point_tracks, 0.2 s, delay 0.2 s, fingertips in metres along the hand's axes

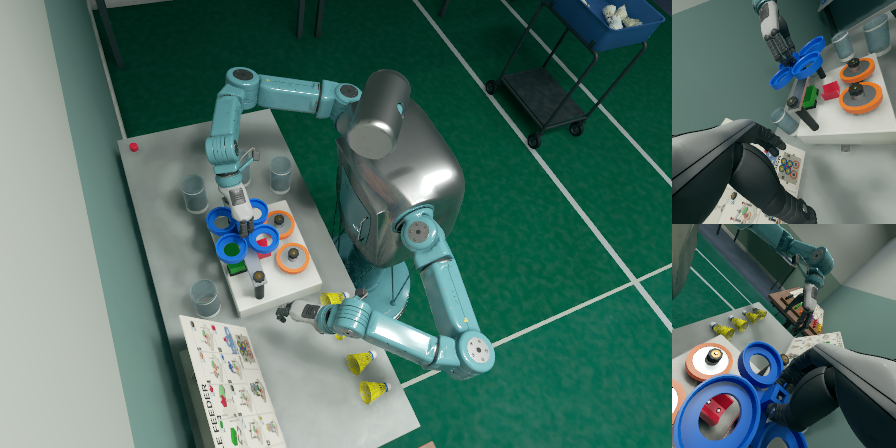R -248 3 1218, -15 52 84, 40 81 -43, 21, tips 15 28 124, 22 63 125, 4 64 125. L -82 249 1143, -13 51 85, 93 37 -8, 85, tips 15 3 125, 21 -97 126, 4 -96 125. Base. Camera 1330, 13 -51 -85
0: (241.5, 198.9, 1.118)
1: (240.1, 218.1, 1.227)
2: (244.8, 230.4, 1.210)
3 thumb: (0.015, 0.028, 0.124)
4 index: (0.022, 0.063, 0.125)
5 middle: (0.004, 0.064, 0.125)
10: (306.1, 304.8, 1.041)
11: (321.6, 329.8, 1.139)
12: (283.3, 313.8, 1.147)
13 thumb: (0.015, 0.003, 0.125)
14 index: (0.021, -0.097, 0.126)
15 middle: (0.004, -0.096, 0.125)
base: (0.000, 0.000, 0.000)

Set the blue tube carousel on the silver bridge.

0: (241.7, 202.0, 1.130)
1: (241.1, 223.0, 1.236)
2: (244.0, 230.7, 1.225)
3 thumb: (0.017, 0.047, 0.119)
4 index: (0.021, 0.052, 0.121)
5 middle: (0.004, 0.057, 0.123)
13 thumb: (0.016, 0.003, 0.125)
15 middle: (0.004, -0.097, 0.125)
